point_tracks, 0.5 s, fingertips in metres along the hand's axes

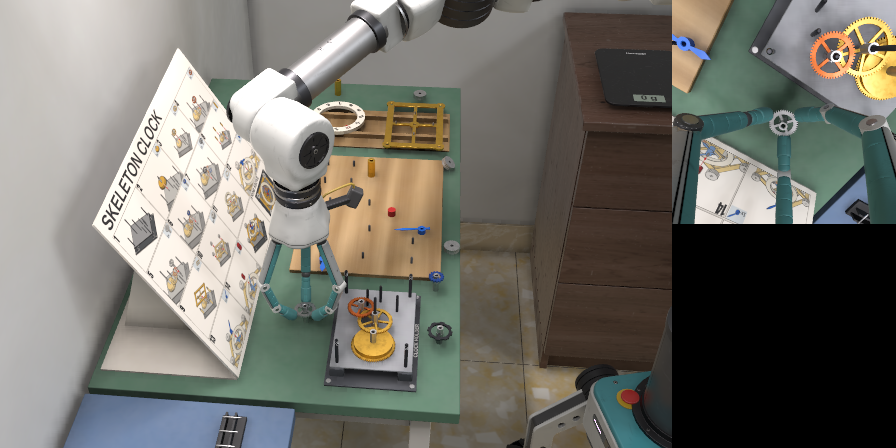R -44 118 1270, 2 76 65, -5 65 -76, 24, tips 0 -19 199, 16 9 199, -16 9 200. Base. Camera 946, -2 -76 -65
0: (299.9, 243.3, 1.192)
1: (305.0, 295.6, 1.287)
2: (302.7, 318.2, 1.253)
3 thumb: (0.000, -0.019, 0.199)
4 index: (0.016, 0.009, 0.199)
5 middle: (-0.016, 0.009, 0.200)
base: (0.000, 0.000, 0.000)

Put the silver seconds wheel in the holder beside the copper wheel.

0: (330.3, 221.2, 1.177)
1: (324.8, 281.7, 1.263)
2: (339.6, 292.4, 1.246)
3 thumb: (0.000, -0.018, 0.199)
4 index: (0.013, 0.008, 0.198)
5 middle: (-0.013, 0.008, 0.199)
